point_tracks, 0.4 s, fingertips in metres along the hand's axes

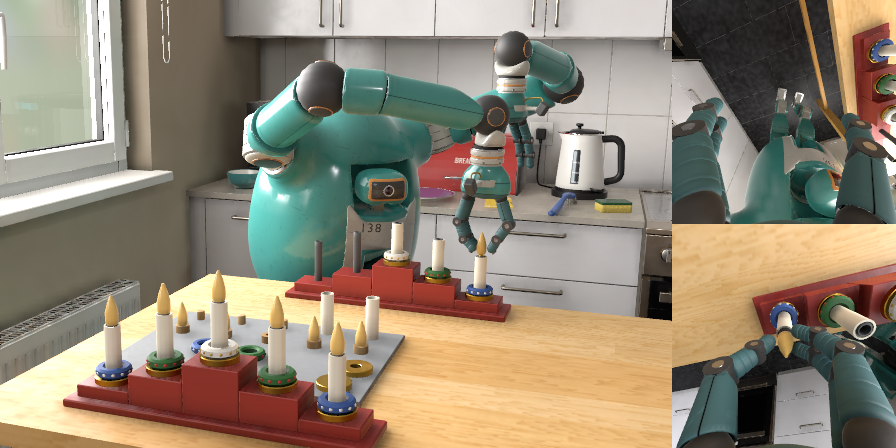R 269 36 1508, -1 98 21, -87 -12 47, 17, tips 0 -18 146, 12 16 146, -12 17 147. L 359 -125 1715, 0 98 19, -66 14 -74, 126, tips 0 75 145, 12 -74 147, -12 -74 147. Base. Camera 467, 1 -98 -20
0: (485.1, 178.0, 1.483)
1: (491.5, 243.9, 1.500)
2: (472.0, 241.4, 1.517)
3 thumb: (0.000, -0.018, 0.146)
4 index: (0.012, 0.016, 0.146)
5 middle: (-0.012, 0.017, 0.147)
10: (509.7, 104.8, 1.692)
11: (488.8, 165.9, 1.661)
12: (524.5, 160.0, 1.768)
13 thumb: (0.000, 0.075, 0.145)
14 index: (0.012, -0.074, 0.147)
15 middle: (-0.012, -0.074, 0.147)
base: (0.000, 0.000, 0.000)

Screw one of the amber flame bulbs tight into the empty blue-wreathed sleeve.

0: (485.3, 178.3, 1.484)
1: (490.6, 242.2, 1.517)
2: (473.0, 243.7, 1.503)
5 middle: (-0.012, 0.016, 0.147)
10: (509.7, 104.9, 1.692)
11: (488.8, 166.1, 1.661)
12: (524.4, 160.1, 1.768)
